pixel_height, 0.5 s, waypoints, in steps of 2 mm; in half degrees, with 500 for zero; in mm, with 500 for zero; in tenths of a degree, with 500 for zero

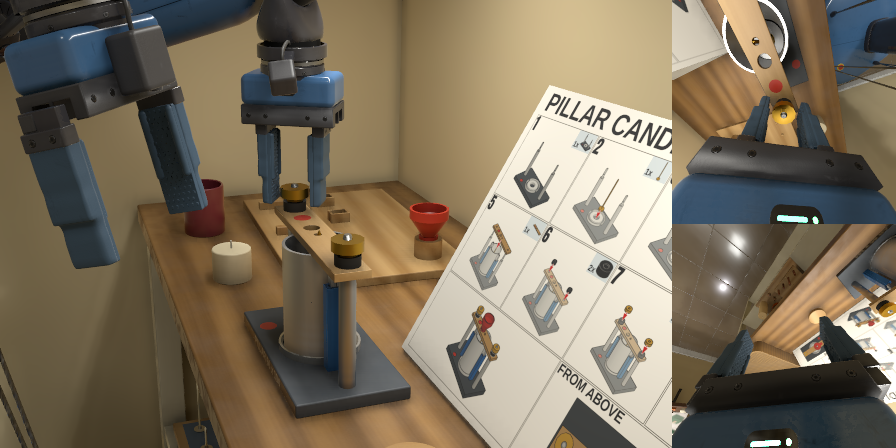R -125 172 523, 24 97 -6, 37 -3 93, 94. L -44 252 855, 0 100 0, -97 0 24, 40. Base. Camera 1254, 0 32 95, 100 0 0

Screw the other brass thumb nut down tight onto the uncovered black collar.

R141218541501499500500 L294189502500371500481 B500500500
